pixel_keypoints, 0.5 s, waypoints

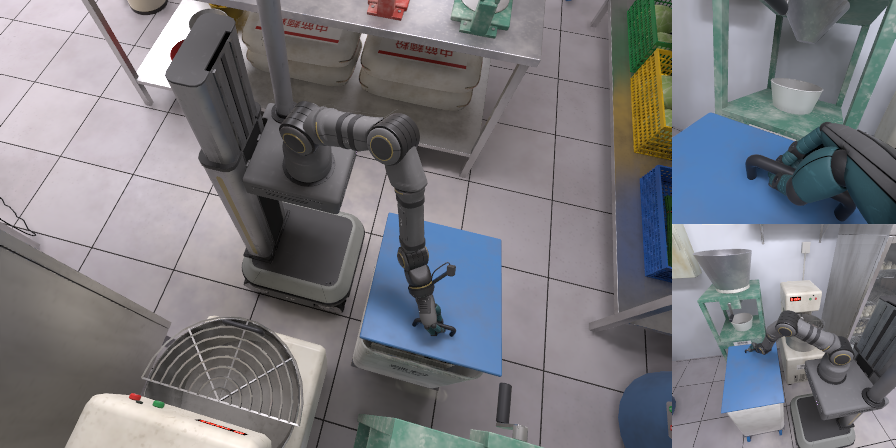R 277 270 1057, 55 57 62, -26 81 -52, 0, tips 13 38 102, 18 43 104, 5 39 101. Camera 1840, 1 -42 -91

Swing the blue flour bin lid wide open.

R603545436620596418621604412t505530481i498477486m500495497
